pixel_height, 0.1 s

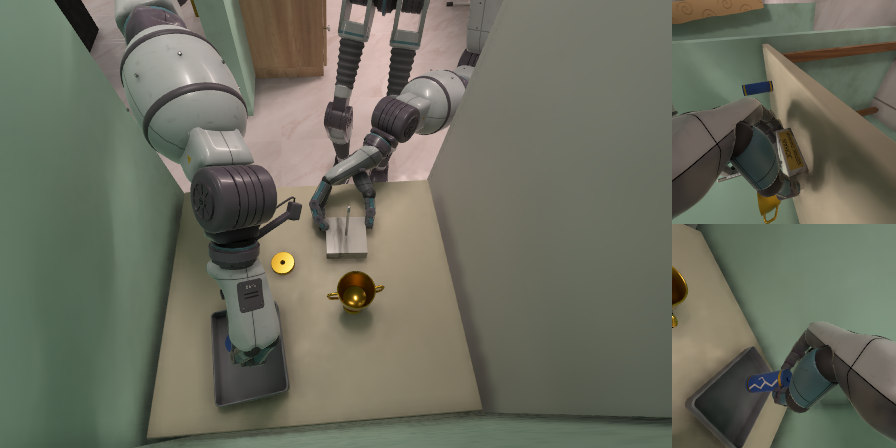R -144 581 94, -39 90 -20, 40 -3 -92, 16, tips 22 32 153, 23 81 154, 9 55 79. L 35 692 373, 4 48 -88, 100 -1 5, 81, tips 21 -8 153, 29 -112 155, 5 -106 154. Base. Camera 723, 1 88 47, 100 -2 0

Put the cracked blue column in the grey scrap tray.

R239342135500500500485t502520495i504479494m500500500 L345222026501500500485t508468497i500523499m500510498 B500500500
